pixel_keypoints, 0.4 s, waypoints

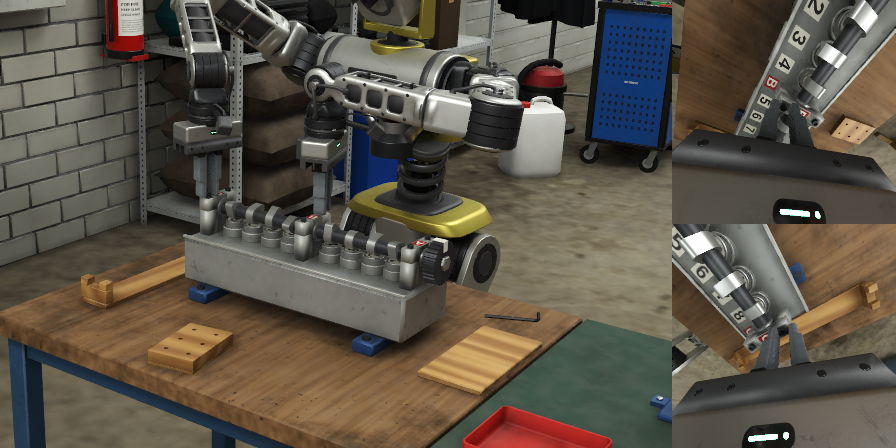R -225 -62 1927, -4 95 32, -78 17 -60, 15. L -23 -33 1863, -4 95 31, -30 28 -91, 15. Base. Camera 738, 4 -95 -31

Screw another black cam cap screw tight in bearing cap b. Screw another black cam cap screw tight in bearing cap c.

R372346500379443502365449499 L488366500485475498486464502 B500500500
